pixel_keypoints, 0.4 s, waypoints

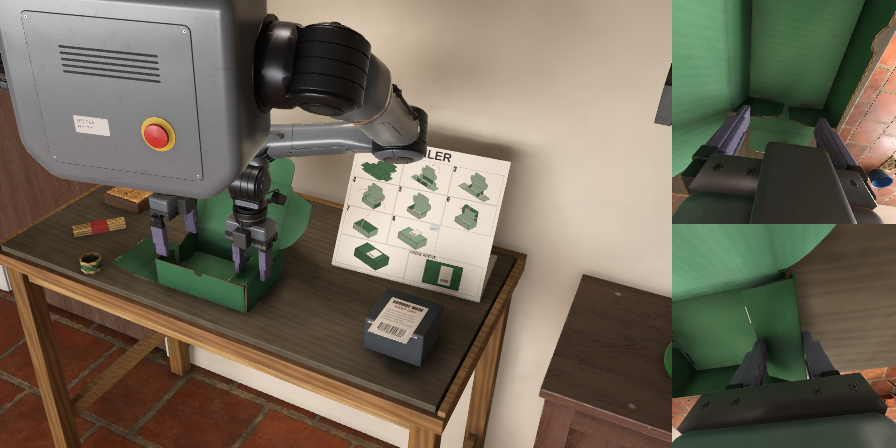R -173 94 1469, -3 85 52, 90 25 -36, 50. L -349 31 1548, -1 85 53, -45 47 -76, 93. Base. Camera 927, 2 -85 -52

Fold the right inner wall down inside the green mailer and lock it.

R422495496412562494429572501 L336457504324548501357509505 B500500500
